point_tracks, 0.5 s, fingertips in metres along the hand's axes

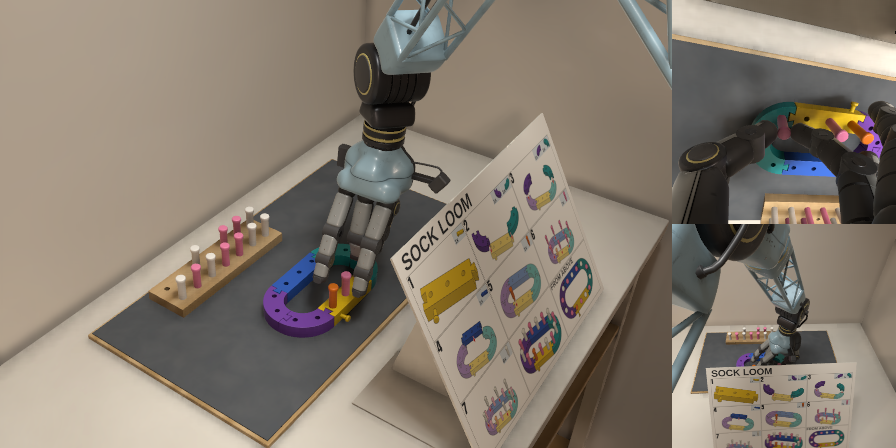R 51 34 1222, -8 85 52, -46 43 -78, 13, tips 0 -19 176, 30 95 176, 0 17 178, -30 99 175. Base. Camera 823, 2 -81 -59
0: (377.6, 175.5, 1.160)
1: (373.3, 240.9, 1.235)
2: (364.1, 250.6, 1.210)
3 thumb: (0.000, -0.019, 0.176)
4 index: (0.030, 0.095, 0.176)
5 middle: (0.000, 0.017, 0.178)
6 ring: (-0.030, 0.099, 0.175)
base: (0.000, 0.000, 0.000)

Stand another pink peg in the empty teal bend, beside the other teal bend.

0: (366.2, 159.5, 1.153)
1: (363.5, 225.1, 1.231)
2: (353.1, 237.2, 1.199)
3 thumb: (0.000, -0.023, 0.176)
4 index: (0.030, 0.112, 0.167)
5 middle: (0.000, 0.021, 0.178)
6 ring: (-0.030, 0.113, 0.167)
